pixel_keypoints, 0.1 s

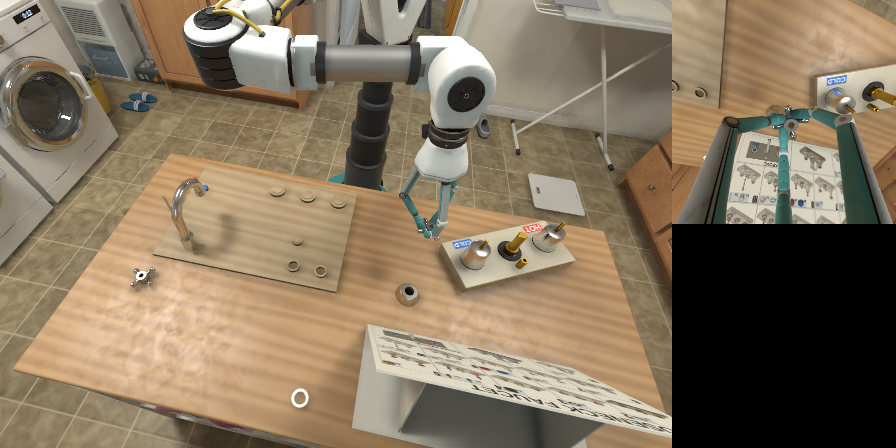R 180 6 668, 3 69 73, 92 27 -29, 12, tips 0 -4 198, 16 9 199, -13 7 199. Base. Camera 698, 5 -59 -81

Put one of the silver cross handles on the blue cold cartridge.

R641438504620501508630505513t500506498i485493494m515494494 B500500500
